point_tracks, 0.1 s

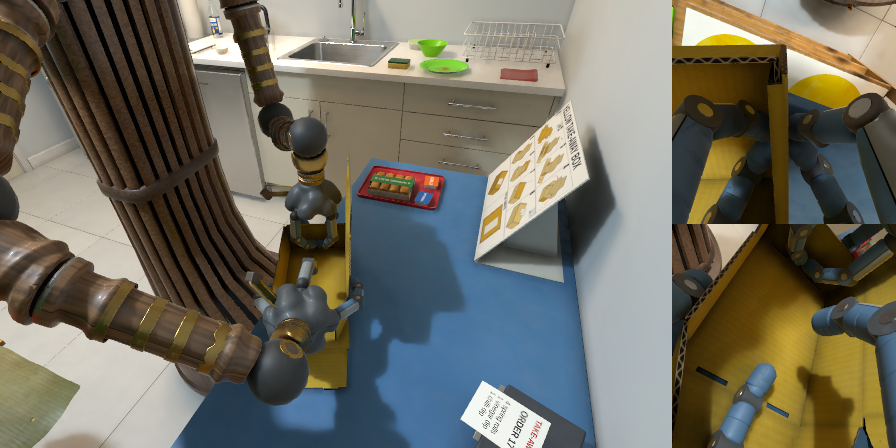R -50 142 757, 9 -19 98, 100 4 -9, 151, tips 0 -87 180, 45 0 179, 26 83 172, -26 2 179. L -48 42 926, 3 78 62, -69 -43 58, 10, tips 0 14 170, 16 -3 169, 4 -16 169, -12 3 169. Base. Camera 1408, -3 -78 -62
0: (300.3, 316.5, 0.640)
1: (270.9, 288.8, 0.765)
2: (352.1, 293.6, 0.750)
3: (0.000, -0.087, 0.180)
4: (0.045, 0.000, 0.179)
5: (0.026, 0.083, 0.172)
6: (-0.026, 0.002, 0.179)
10: (312.6, 200.7, 0.852)
11: (312.1, 236.8, 0.935)
12: (319.9, 242.2, 0.918)
13: (0.000, 0.014, 0.170)
14: (0.016, -0.003, 0.169)
15: (0.004, -0.016, 0.169)
16: (-0.012, 0.003, 0.169)
base: (0.000, 0.000, 0.000)

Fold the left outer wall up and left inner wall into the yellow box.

0: (300.2, 318.7, 0.641)
1: (268.0, 289.7, 0.766)
2: (354.9, 294.8, 0.750)
3: (0.000, -0.096, 0.180)
4: (0.046, 0.000, 0.179)
5: (0.026, 0.086, 0.174)
6: (-0.020, -0.001, 0.179)
10: (312.6, 203.4, 0.856)
11: (313.3, 239.9, 0.936)
12: (318.5, 243.5, 0.925)
13: (0.000, 0.007, 0.167)
14: (0.004, 0.000, 0.162)
15: (0.000, -0.005, 0.163)
16: (0.001, 0.000, 0.161)
